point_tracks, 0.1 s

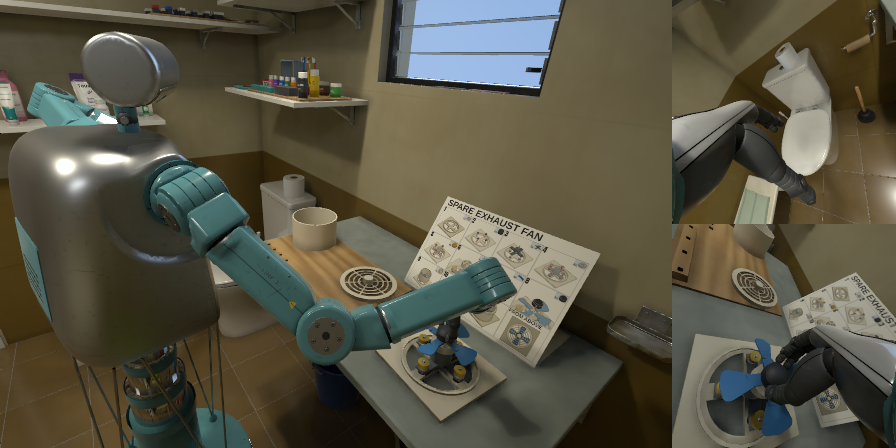R 244 230 752, -4 91 42, 13 -41 90, 37, tips 15 20 125, 24 72 125, 7 73 125. L -558 -111 1297, -4 91 42, -28 40 -87, 96, tips 15 12 123, 21 -106 124, 4 -106 125. Base. Camera 627, 4 -91 -42
0: (457.1, 282.6, 0.701)
1: (448.8, 337.6, 0.726)
2: (444.5, 319.6, 0.777)
3: (0.015, 0.020, 0.125)
4: (0.024, 0.072, 0.125)
5: (0.007, 0.073, 0.125)
10: (182.4, 162.5, 1.246)
11: (176.6, 198.8, 1.246)
12: (196.8, 188.9, 1.347)
13: (0.015, 0.012, 0.123)
14: (0.021, -0.106, 0.124)
15: (0.004, -0.106, 0.125)
base: (0.000, 0.000, 0.000)

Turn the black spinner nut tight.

0: (456.9, 282.8, 0.702)
1: (444.7, 334.6, 0.735)
2: (448.2, 323.0, 0.769)
3: (0.016, 0.027, 0.123)
4: (0.023, 0.071, 0.124)
5: (0.007, 0.072, 0.124)
10: (182.2, 162.5, 1.246)
11: (176.5, 198.8, 1.246)
12: (196.7, 188.9, 1.347)
